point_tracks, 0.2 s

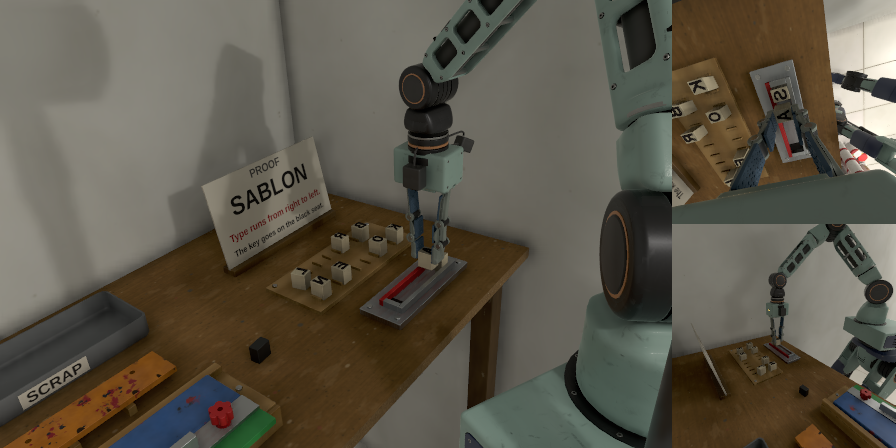R 157 40 967, 7 89 45, 77 24 -59, 27. Base. Camera 1400, -7 -89 -46
0: (426.9, 182.2, 0.912)
1: (415.0, 243.0, 0.981)
2: (438.5, 250.2, 0.953)
base: (0.000, 0.000, 0.000)

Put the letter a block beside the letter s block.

0: (429.0, 183.9, 0.916)
1: (423.7, 246.0, 0.977)
2: (433.8, 249.1, 0.965)
